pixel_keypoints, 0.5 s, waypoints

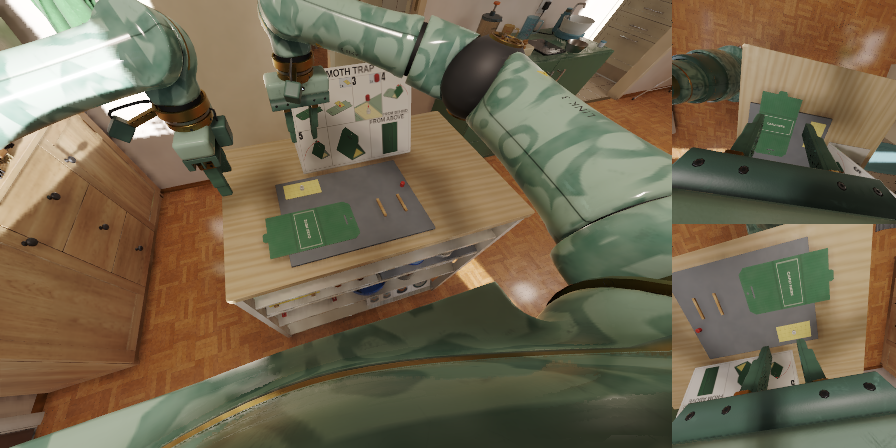R -72 -201 499, 0 53 85, -95 25 -16, 36. L -216 -90 434, -1 54 84, -27 -81 51, 54. Base. Camera 582, 0 -54 -84

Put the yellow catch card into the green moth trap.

R462310579 L369377595 B500500500
